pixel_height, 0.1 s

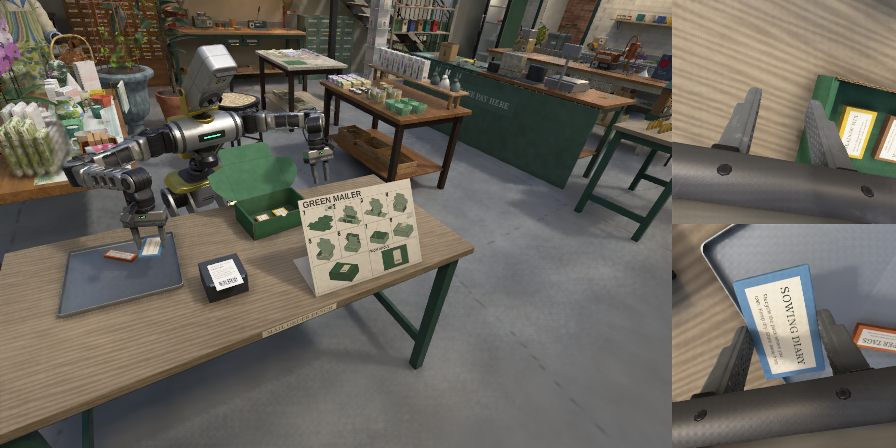R -513 692 848, 2 100 -9, -97 0 -22, 57. L -13 645 1252, 18 95 -25, -81 0 -59, 40. Base. Camera 806, 4 56 83, 100 -7 0

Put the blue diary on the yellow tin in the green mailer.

R170231130500494500490 L320178161 B500500500
